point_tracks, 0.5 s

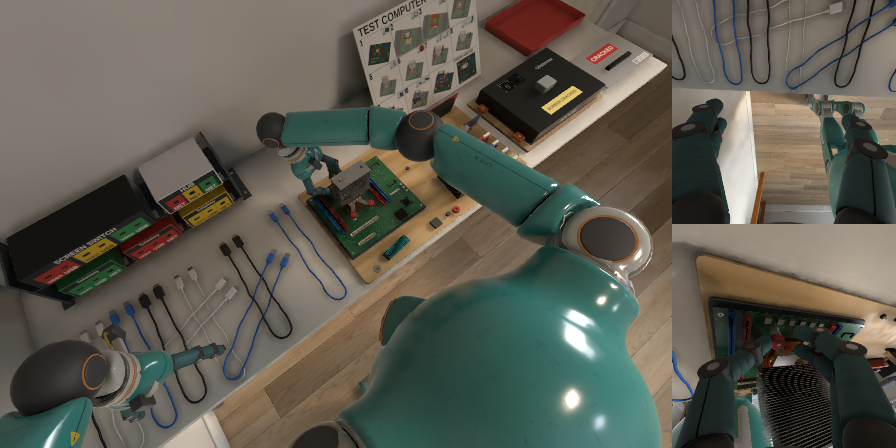R -17 -109 869, 49 37 79, 50 -86 10, 23, tips 0 -22 145, 12 19 147, -12 19 147. L -260 254 535, 5 43 90, 81 -54 21, 126, tips 0 75 145, 12 -74 147, -12 -74 147. Base. Camera 795, -5 -43 -90
0: (303.3, 158.3, 0.774)
1: (324.5, 189.0, 0.867)
2: (332.7, 175.3, 0.871)
3: (0.000, -0.022, 0.145)
4: (0.012, 0.019, 0.147)
5: (-0.012, 0.019, 0.147)
10: (131.2, 377.4, 0.427)
11: (215.9, 349.7, 0.550)
12: (134.3, 407.1, 0.519)
13: (0.000, 0.075, 0.145)
14: (0.012, -0.074, 0.147)
15: (-0.012, -0.074, 0.147)
base: (0.000, 0.000, 0.000)

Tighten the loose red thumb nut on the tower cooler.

0: (303.4, 153.7, 0.781)
1: (325.8, 182.7, 0.874)
2: (331.4, 173.2, 0.877)
3: (0.000, -0.018, 0.146)
4: (0.012, 0.018, 0.147)
5: (-0.012, 0.018, 0.147)
10: (131.3, 377.3, 0.427)
11: (215.9, 349.6, 0.550)
12: (134.4, 407.0, 0.519)
